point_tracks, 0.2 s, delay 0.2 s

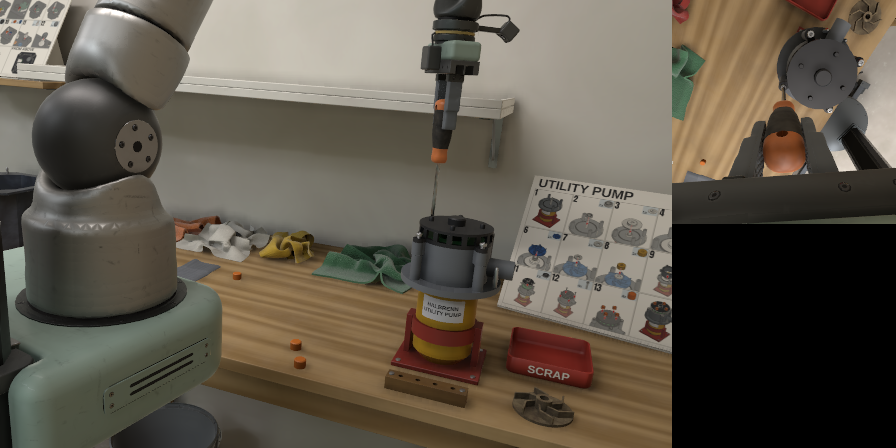R 175 -166 918, -7 97 25, 19 26 -95, 31. Base. Camera 448, 7 -97 -25
0: (452.5, 42.2, 0.888)
1: (437.8, 118.7, 0.942)
2: (449.5, 121.4, 0.894)
base: (0.000, 0.000, 0.000)

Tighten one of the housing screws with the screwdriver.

0: (452.2, 44.2, 0.888)
1: (450.6, 122.0, 0.931)
2: (436.0, 122.0, 0.902)
